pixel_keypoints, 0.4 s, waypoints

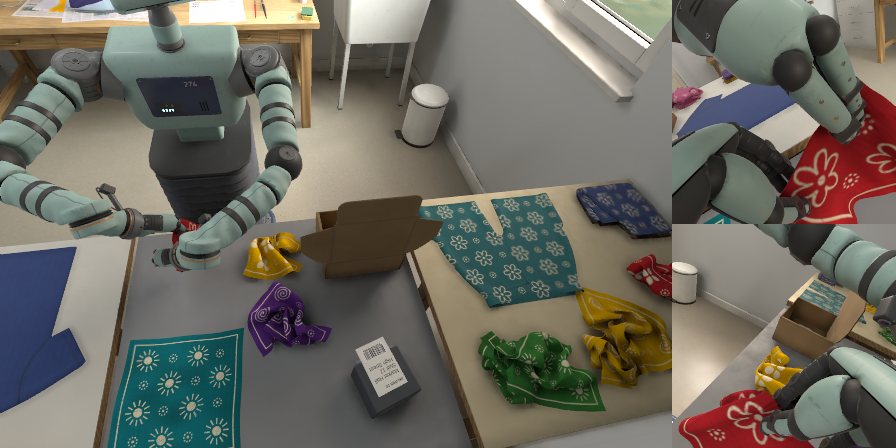R -393 11 861, -12 23 97, 99 -7 14, 0, tips 12 31 106, 18 44 106, 4 44 107. L -388 86 864, -12 23 96, 99 -7 14, 14, tips 13 -26 104, 18 -53 105, 3 -53 105. Base. Camera 1704, 6 -59 -80

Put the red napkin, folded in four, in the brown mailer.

R320487501334505501343505501t502516495i499492497m500493497 L327540520348550517338552518t500500500i500500500m500501500 B500500500
